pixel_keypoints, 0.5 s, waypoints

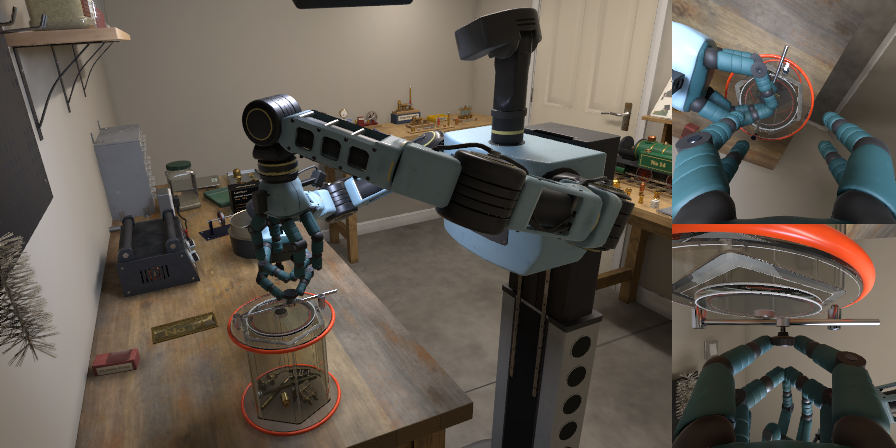R -80 104 826, 28 64 -71, 96 -14 24, 19, tips 19 -19 131, 19 17 130, -19 6 126, -19 -6 126. L -78 53 772, 6 92 38, 71 23 -66, 81, tips 18 48 131, 19 -49 132, -19 -48 131, -19 48 132. Base. Camera 642, -6 -92 -38

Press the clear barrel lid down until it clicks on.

R437520498443592499456588495t500515494i500477489m500491495r500508495 L444442500471560502433537498t500500500i500500500m500500500r500500500 B500500500
